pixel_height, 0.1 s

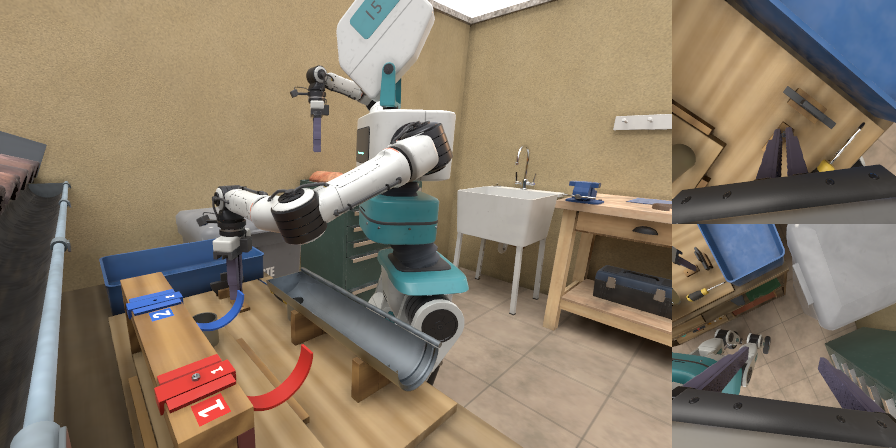R -73 16 1284, 0 100 0, -9 0 100, 128. L -261 391 804, 0 100 0, 11 0 99, 8. Base. Camera 438, 0 24 97, 100 -1 0

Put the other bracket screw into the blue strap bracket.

L235289057500499500499 B500500500
